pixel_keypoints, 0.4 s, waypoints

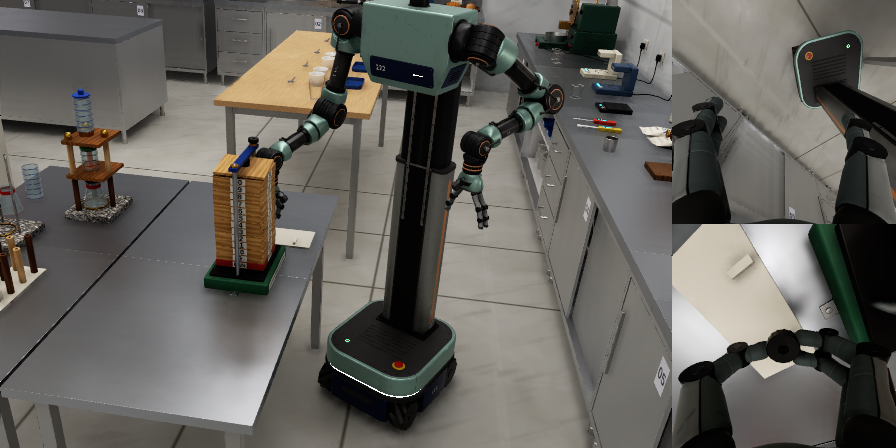R -231 -1 2214, -5 89 45, -61 33 -72, 22, tips 0 -22 129, 12 19 131, -12 16 130. L 409 -29 2036, -4 89 45, -61 -38 69, 126, tips 0 75 145, 12 -74 147, -12 -74 147. Base. Camera 1085, 4 -89 -45

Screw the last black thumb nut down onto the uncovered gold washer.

R417424486420470485415474488t500507497i500493497m500496498 L633433500
